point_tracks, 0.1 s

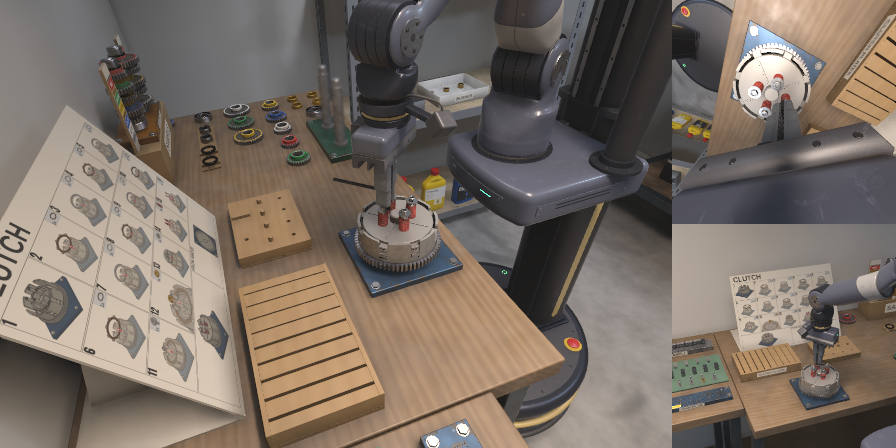R 73 -42 588, 7 78 62, -49 57 -66, 4. Base. Camera 1344, -8 -78 -63
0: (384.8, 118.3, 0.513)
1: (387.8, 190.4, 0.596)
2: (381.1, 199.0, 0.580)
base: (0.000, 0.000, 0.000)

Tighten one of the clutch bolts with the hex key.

0: (384.2, 120.3, 0.514)
1: (388.8, 193.3, 0.594)
2: (379.9, 199.4, 0.583)
